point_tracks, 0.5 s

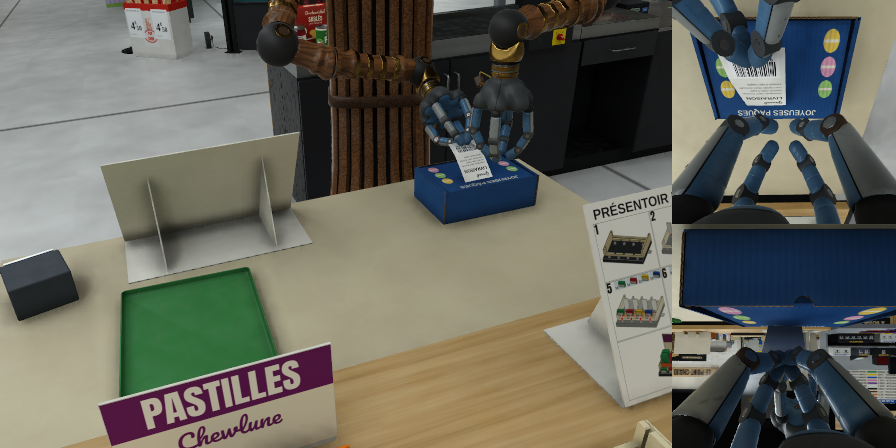R 320 -209 1532, 30 77 -56, 74 -56 -38, 0, tips 0 -9 177, 9 0 178, -1 10 178, -10 0 178. L 389 -173 1439, 6 89 46, 45 -43 78, 29, tips 0 25 179, 25 0 179, 0 -24 179, -24 0 179. Base. Camera 735, -5 -87 -49
0: (442.3, 109.2, 1.599)
1: (457.8, 143.2, 1.536)
2: (464.3, 138.4, 1.528)
3: (0.000, -0.009, 0.177)
4: (0.009, 0.000, 0.178)
5: (-0.001, 0.010, 0.178)
6: (-0.010, 0.000, 0.178)
10: (501.8, 100.9, 1.384)
11: (500.9, 146.8, 1.458)
12: (495.8, 153.8, 1.419)
13: (0.000, 0.025, 0.179)
14: (0.025, 0.000, 0.179)
15: (0.000, -0.024, 0.179)
16: (-0.024, 0.000, 0.179)
base: (0.000, 0.000, 0.000)

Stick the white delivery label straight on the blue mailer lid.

0: (441.6, 117.6, 1.613)
1: (455.7, 154.4, 1.560)
2: (462.2, 150.1, 1.552)
3: (0.001, 0.008, 0.166)
4: (-0.023, -0.001, 0.153)
5: (0.000, -0.023, 0.154)
6: (0.023, 0.000, 0.154)
10: (501.8, 100.9, 1.384)
11: (500.8, 146.7, 1.458)
12: (495.7, 153.8, 1.419)
15: (0.000, -0.025, 0.179)
16: (-0.025, 0.000, 0.179)
